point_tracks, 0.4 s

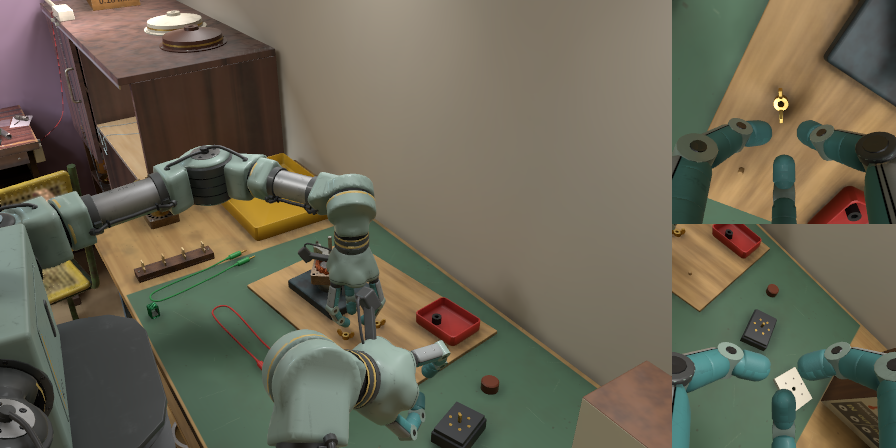R 103 194 801, 54 21 82, 76 31 -58, 24, tips 0 -20 133, 17 9 133, -17 10 133. L 32 166 1179, 4 86 51, -16 -50 85, 23, tips 0 20 146, 17 -10 147, -17 -10 146. Base. Camera 804, -4 -86 -51
0: (370.4, 378.8, 0.702)
1: (403.6, 372.0, 0.813)
2: (432.9, 387.9, 0.788)
3: (0.000, -0.020, 0.133)
4: (0.017, 0.009, 0.133)
5: (-0.017, 0.010, 0.133)
10: (351.3, 259.2, 1.118)
11: (350.6, 306.8, 1.197)
12: (355.0, 321.4, 1.161)
13: (0.000, 0.020, 0.146)
14: (0.017, -0.010, 0.147)
15: (-0.017, -0.010, 0.146)
base: (0.000, 0.000, 0.000)

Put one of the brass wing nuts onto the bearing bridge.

0: (370.2, 378.3, 0.703)
1: (403.4, 371.8, 0.813)
2: (432.7, 387.6, 0.788)
4: (0.018, 0.010, 0.133)
5: (-0.018, 0.010, 0.133)
10: (351.6, 266.5, 1.121)
11: (350.6, 313.5, 1.201)
12: (355.7, 328.3, 1.164)
14: (0.016, -0.009, 0.147)
15: (-0.017, -0.010, 0.147)
